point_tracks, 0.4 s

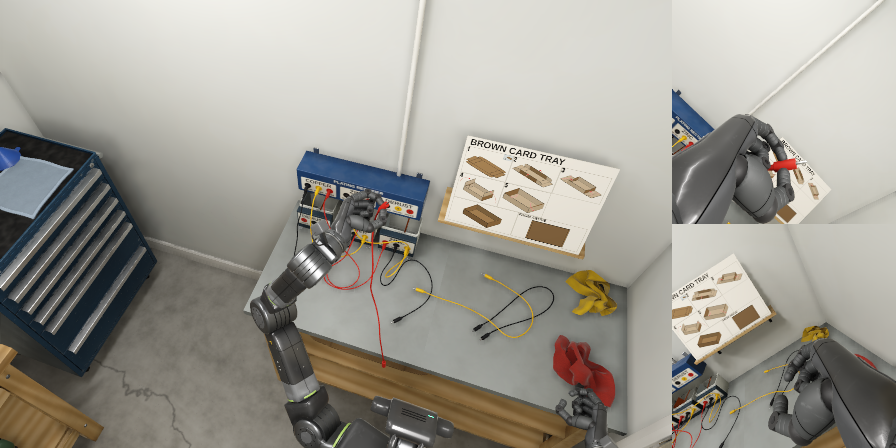R 558 421 1212, -53 -34 78, 81 -47 34, 9, tips 17 29 106, 18 64 108, 6 43 74, -10 40 66, -22 39 59. L 112 -38 1088, 97 -17 15, 23 78 -58, 1, tips 15 -34 106, 20 -56 108, 7 -46 63, -10 -44 56, -22 -42 51. Base. Camera 1602, -1 -59 -81
0: (609.6, 427.3, 1.119)
1: (558.7, 398.4, 1.207)
2: (566.6, 391.3, 1.217)
3: (0.017, 0.029, 0.106)
4: (0.018, 0.064, 0.108)
5: (0.006, 0.043, 0.074)
6: (-0.010, 0.040, 0.066)
7: (-0.022, 0.039, 0.059)
10: (332.7, 214.9, 1.069)
11: (387.3, 209.5, 1.081)
12: (384.5, 202.1, 1.094)
13: (0.015, -0.034, 0.106)
14: (0.020, -0.056, 0.108)
15: (0.007, -0.046, 0.063)
16: (-0.010, -0.044, 0.056)
17: (-0.022, -0.042, 0.051)
base: (0.000, 0.000, 0.000)

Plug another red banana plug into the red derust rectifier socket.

0: (609.6, 427.3, 1.119)
1: (558.7, 398.4, 1.207)
2: (566.5, 391.3, 1.217)
4: (0.018, 0.065, 0.108)
5: (0.006, 0.044, 0.074)
10: (333.3, 214.6, 1.069)
11: (387.8, 209.0, 1.081)
12: (385.2, 201.9, 1.093)
13: (0.016, -0.043, 0.102)
14: (0.021, -0.048, 0.103)
16: (-0.010, -0.043, 0.056)
17: (-0.021, -0.042, 0.050)
